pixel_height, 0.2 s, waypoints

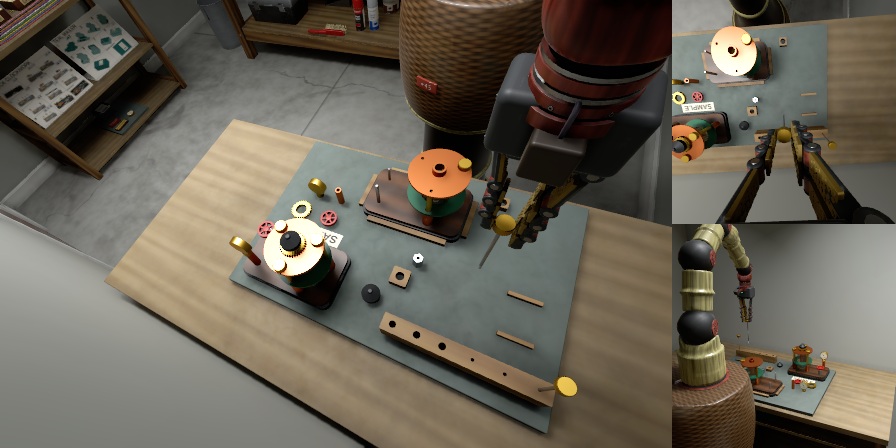R 131 341 184, 0 100 0, 88 0 -48, 22. Base. Camera 668, -16 85 50, 98 19 0

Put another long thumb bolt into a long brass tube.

R487181331501466500491 B500501500
